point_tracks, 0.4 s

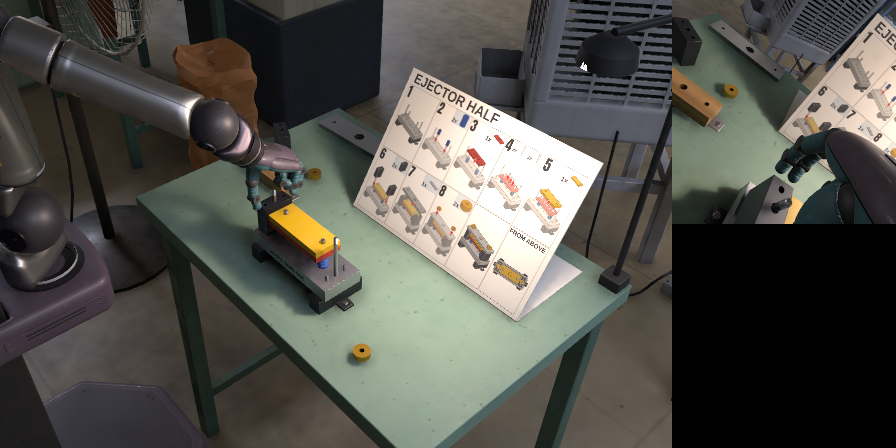R -111 -54 1298, 1 75 66, 74 -45 50, 60, tips 16 8 124, 24 83 125, 6 83 126, -10 43 56, -22 42 51. Base. Camera 918, 0 -77 -64
0: (269.0, 138.1, 1.218)
1: (255.8, 202.8, 1.278)
2: (290.5, 184.0, 1.317)
3: (0.016, 0.008, 0.124)
4: (0.024, 0.083, 0.125)
5: (0.006, 0.083, 0.126)
6: (-0.010, 0.043, 0.056)
7: (-0.022, 0.042, 0.051)
base: (0.000, 0.000, 0.000)

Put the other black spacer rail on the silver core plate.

0: (272.0, 105.1, 1.281)
1: (260.1, 173.7, 1.328)
2: (290.3, 146.3, 1.393)
3: (0.015, -0.002, 0.125)
4: (0.024, 0.094, 0.125)
5: (0.006, 0.096, 0.126)
6: (-0.010, 0.041, 0.061)
7: (-0.021, 0.040, 0.054)
